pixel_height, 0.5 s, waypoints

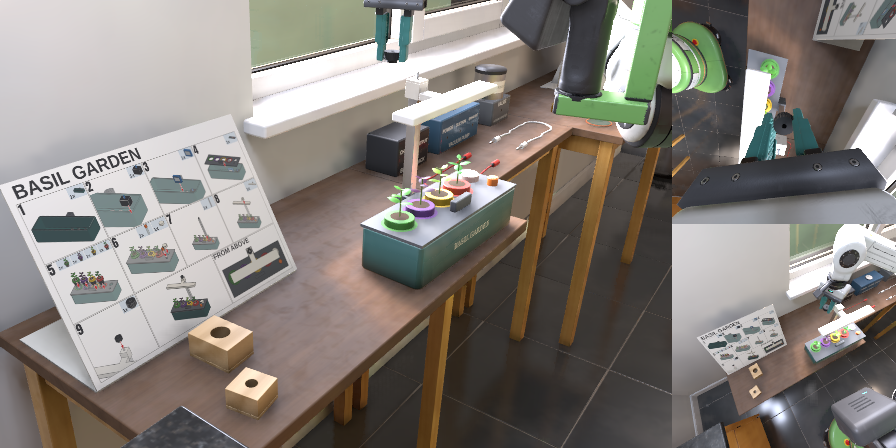R 99 225 1108, -1 100 -1, -97 -1 26, 26. Base. Camera 604, 1 44 90, 100 -2 0

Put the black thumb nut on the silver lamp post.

R416048369500478500489 B500499500
